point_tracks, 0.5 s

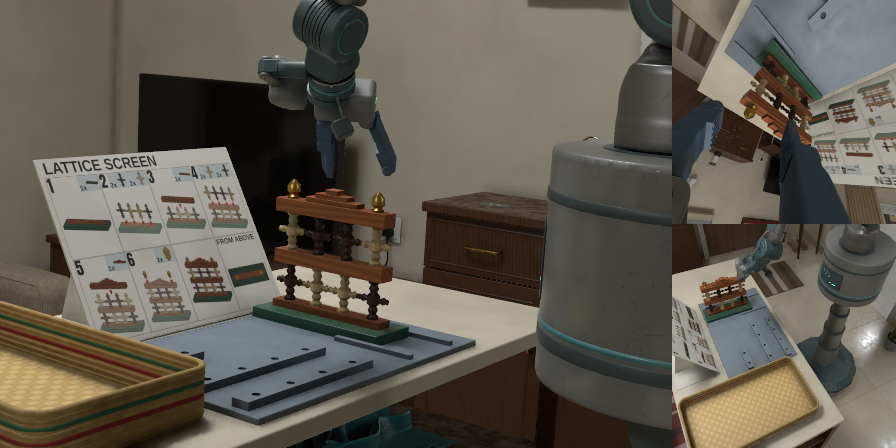R -2 -86 1626, 2 70 72, -99 -6 8, 70. Base. Camera 1329, 5 -98 -17
0: (331.7, 100.6, 1.540)
1: (364.3, 165.7, 1.622)
2: (302.9, 162.5, 1.630)
base: (0.000, 0.000, 0.000)

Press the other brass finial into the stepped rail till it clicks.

0: (321.6, 104.4, 1.522)
1: (356.5, 165.1, 1.611)
2: (295.0, 160.5, 1.621)
